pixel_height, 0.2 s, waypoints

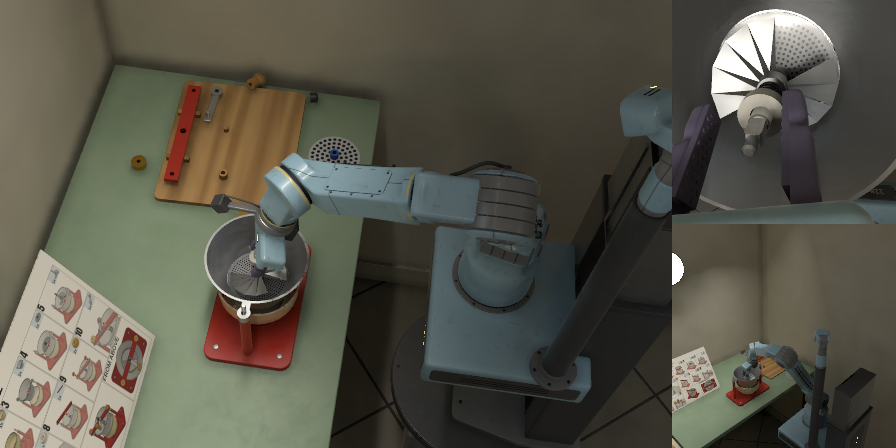R -79 1302 800, -34 94 -2, -7 0 100, 42. Base. Camera 1473, 4 84 55, 100 -4 0

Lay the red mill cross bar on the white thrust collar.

R266213205500444502503 B500500500
